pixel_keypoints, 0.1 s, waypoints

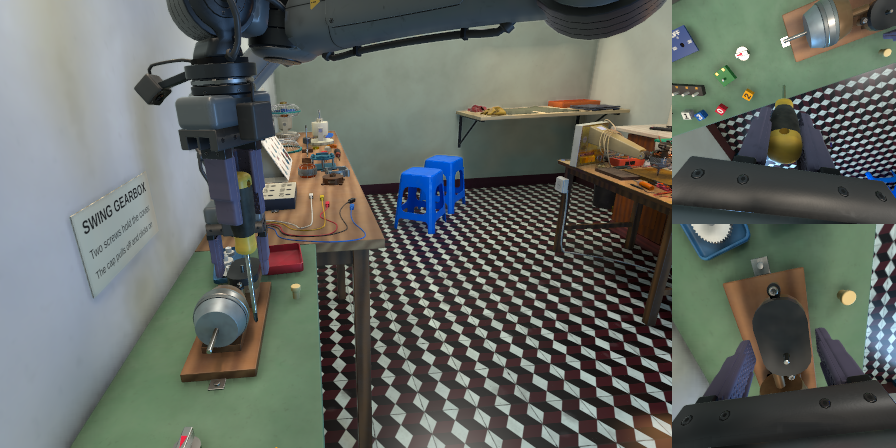R -169 78 737, 4 94 35, 100 -6 5, 70. L -107 -18 460, 6 94 35, 45 -33 83, 30. Base. Camera 409, -4 -94 -35

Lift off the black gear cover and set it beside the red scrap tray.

R398471501382567501431562501 L388309499411471473399479528 B500500500
